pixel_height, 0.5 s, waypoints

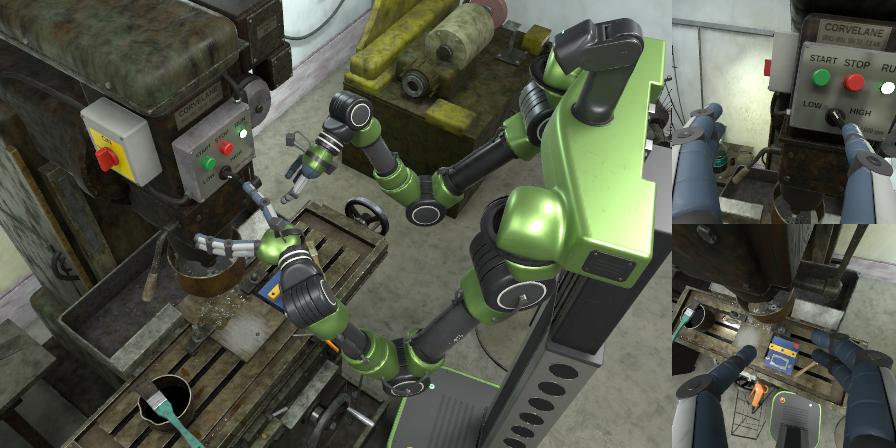R -100 987 942, -56 83 4, 18 8 98, 60, tips 0 -39 145, 12 38 147, -12 38 147. L -197 821 712, -87 -14 48, 49 -5 87, 126, tips 0 75 146, 12 -74 147, -12 -74 147. Base. Camera 1355, 1 77 64, 100 -1 0

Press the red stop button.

R309250242495521461501t500500500i500500500m500500500 L209178586505503497500t500499500 B500500500
